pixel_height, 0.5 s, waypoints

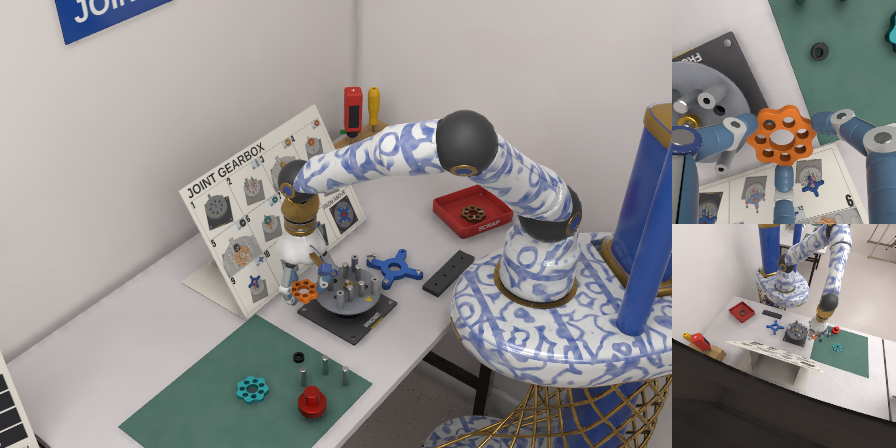R -69 1034 1110, -1 100 0, -100 -1 0, 52, tips 0 -33 146, 30 17 146, -30 17 146. Base. Camera 1148, 0 62 78, 100 0 0

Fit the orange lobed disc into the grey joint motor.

R345262125500499499485t500515495i481489493m520490493 B500500500
